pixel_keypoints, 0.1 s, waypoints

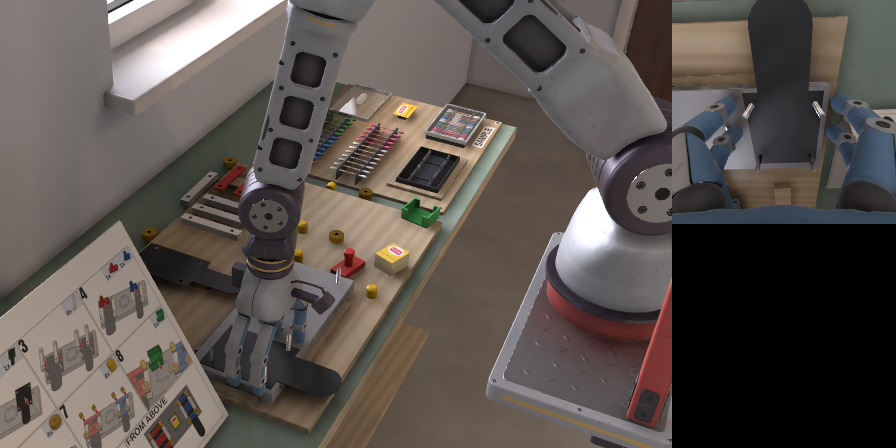R -93 178 1249, -6 83 56, -41 49 -77, 100, tips 18 -58 147, 18 58 147, -18 57 147, -18 -58 147. Camera 899, 6 -83 -56

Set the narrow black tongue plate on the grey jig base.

R433579495452645496409725494t500500500i500500500m500500500r500500500
